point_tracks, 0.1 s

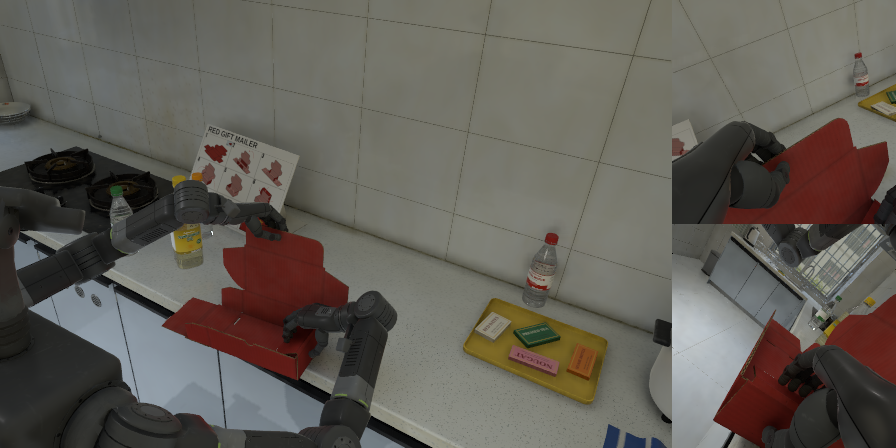R -81 277 1191, -35 73 59, -84 -52 14, 49, tips 15 15 124, 21 79 125, 4 80 125, -13 80 122, -27 82 109. L -142 41 1198, 42 77 48, -59 63 -50, 0, tips 19 -60 115, 21 -72 125, 4 -66 124, -12 -64 121, -27 -83 110. Base. Camera 1702, 4 -86 -51
0: (317.2, 310.9, 1.121)
1: (312.4, 352.2, 1.187)
2: (287.2, 335.4, 1.196)
3: (0.015, 0.015, 0.124)
4: (0.021, 0.079, 0.125)
5: (0.004, 0.080, 0.125)
6: (-0.013, 0.080, 0.122)
7: (-0.027, 0.082, 0.109)
10: (247.5, 199.6, 1.141)
11: (270.6, 243.8, 1.193)
12: (276.3, 238.2, 1.203)
13: (0.019, -0.060, 0.115)
14: (0.021, -0.072, 0.125)
15: (0.004, -0.066, 0.124)
16: (-0.012, -0.064, 0.121)
17: (-0.027, -0.083, 0.110)
base: (0.000, 0.000, 0.000)

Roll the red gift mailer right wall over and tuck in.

0: (317.4, 311.3, 1.122)
1: (312.2, 352.4, 1.188)
2: (287.5, 335.8, 1.197)
3: (0.015, 0.016, 0.124)
4: (0.022, 0.079, 0.125)
10: (248.5, 202.2, 1.146)
11: (270.7, 246.6, 1.197)
12: (276.4, 241.1, 1.208)
13: (0.013, -0.076, 0.103)
14: (0.021, -0.051, 0.119)
15: (0.005, -0.054, 0.119)
16: (-0.012, -0.063, 0.121)
